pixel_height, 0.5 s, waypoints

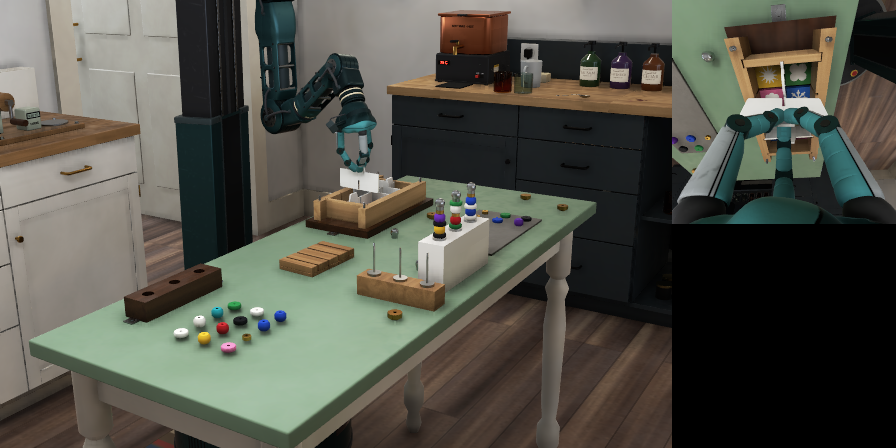R 44 499 2046, 4 100 5, -36 -4 93, 1, tips 0 -7 152, 6 4 152, -11 6 152. Base. Camera 644, -1 30 95, 100 2 0

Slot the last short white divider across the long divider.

R359168135501491500499t500508496i490493493m512493493 B500500500
